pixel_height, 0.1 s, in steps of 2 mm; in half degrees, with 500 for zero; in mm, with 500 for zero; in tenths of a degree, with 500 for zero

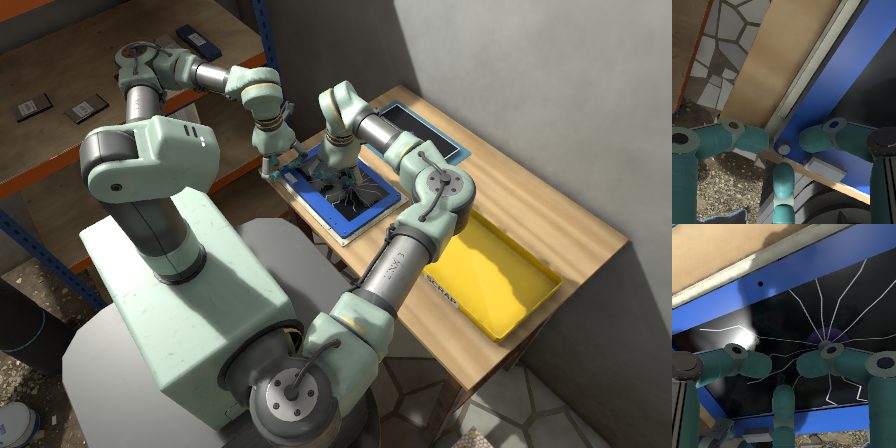R -56 801 702, -11 98 14, -25 11 -96, 24, tips 0 -20 132, 18 10 132, -17 10 132. L -192 805 736, 0 100 0, 99 0 14, 28, tips 0 22 133, 19 -11 133, -19 -11 132. Base. Camera 1644, -6 82 58, 100 8 0

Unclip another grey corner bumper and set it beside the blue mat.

R337175422500500500501t500500500i500500500m500500500 L281169419500500500495t500495500i496502500m503502500
